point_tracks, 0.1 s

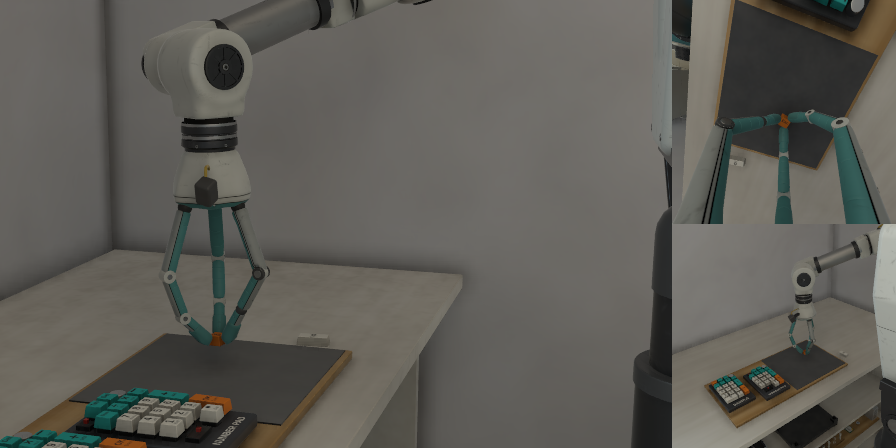R -130 119 1175, 2 98 19, -89 -7 45, 13, tips 0 -12 199, 12 6 199, -12 6 200. Base. Camera 399, 1 -98 -20
0: (212.3, 224.1, 1.152)
1: (229.7, 332.7, 1.167)
2: (204.1, 329.2, 1.182)
3: (0.000, -0.012, 0.199)
4: (0.012, 0.006, 0.199)
5: (-0.012, 0.006, 0.200)
base: (0.000, 0.000, 0.000)

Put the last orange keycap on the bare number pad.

0: (164.5, 233.6, 1.086)
1: (185.7, 347.4, 1.102)
2: (175.6, 344.1, 1.117)
3: (0.000, -0.009, 0.198)
4: (0.005, 0.004, 0.196)
5: (-0.004, 0.003, 0.197)
